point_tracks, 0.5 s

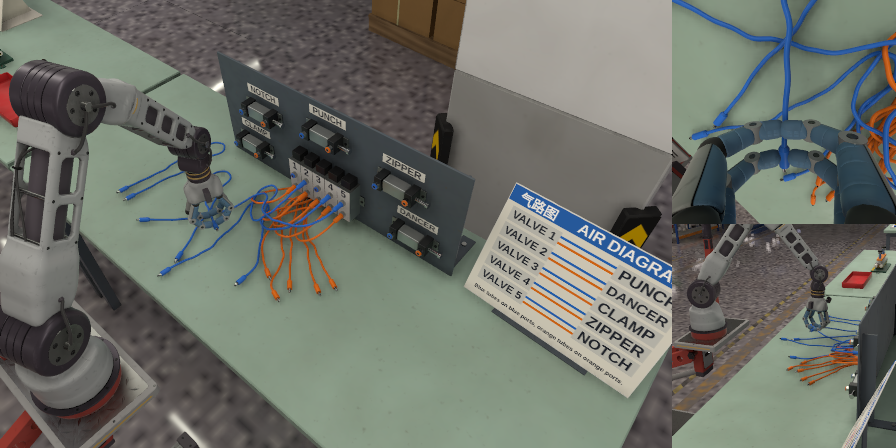R -326 -8 1376, 6 73 68, 89 -35 29, 0, tips 18 -6 130, 18 4 128, -18 11 132, -18 -12 132. Base. Camera 1089, -2 -67 -74
0: (201.4, 184.7, 1.294)
1: (208.3, 221.3, 1.373)
2: (215.5, 218.7, 1.379)
3: (0.018, -0.006, 0.130)
4: (0.018, 0.004, 0.128)
5: (-0.018, 0.011, 0.132)
6: (-0.018, -0.012, 0.132)
base: (0.000, 0.000, 0.000)

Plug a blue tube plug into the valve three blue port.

0: (168.6, 195.5, 1.316)
1: (174.4, 229.1, 1.400)
2: (181.1, 230.6, 1.396)
3: (0.018, 0.008, 0.119)
4: (0.018, -0.014, 0.115)
5: (-0.018, -0.016, 0.112)
6: (-0.018, 0.015, 0.112)
